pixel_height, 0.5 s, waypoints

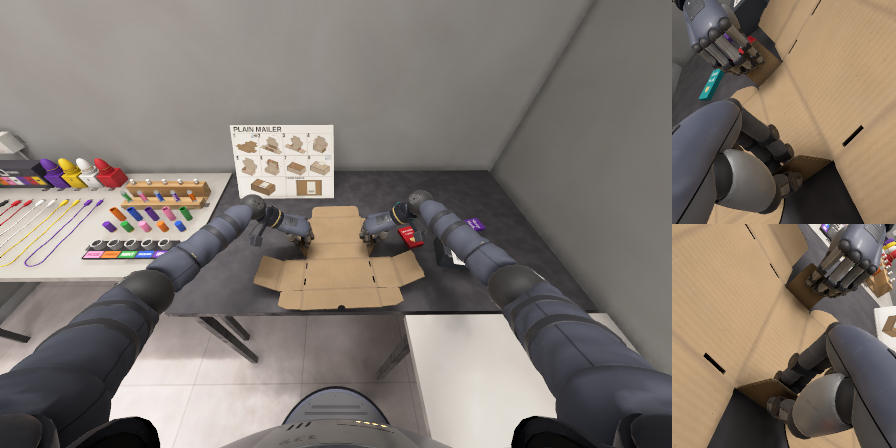R 119 625 472, -11 99 6, -99 -11 -5, 0, tips 15 38 124, 21 50 125, 4 51 124, -13 50 121, -28 49 110. L -111 624 464, 11 99 8, -99 11 -2, 0, tips 16 -38 124, 21 -51 124, 4 -50 125, -13 -49 122, -28 -49 110. Base. Head 0 48. Camera 672, 0 74 67, 100 0 0

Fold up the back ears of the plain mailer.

R369242046500481500500t505533483i498481491m501494496r501494497l500500500 L301244050500499500506t500505500i500495500m500495500r500495500l500495500 B500500500
